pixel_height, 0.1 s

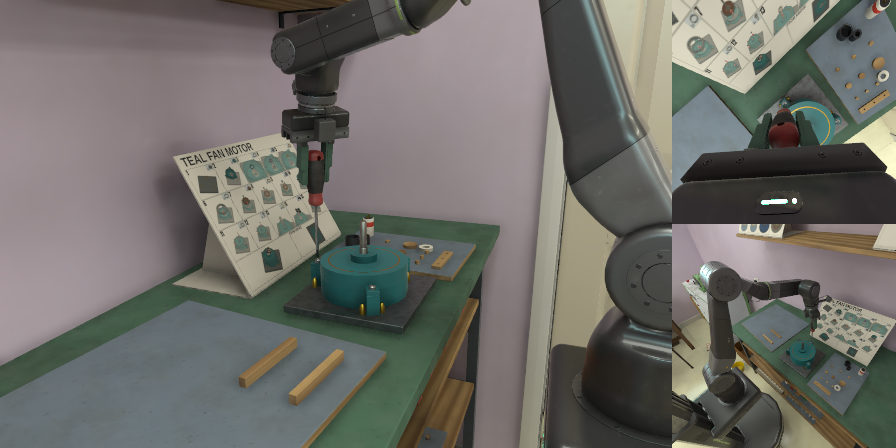R -45 177 920, -8 98 17, 88 -1 48, 33. Base. Camera 403, -1 28 96, 100 3 0

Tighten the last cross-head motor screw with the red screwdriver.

R312175227500443499490 B500500500
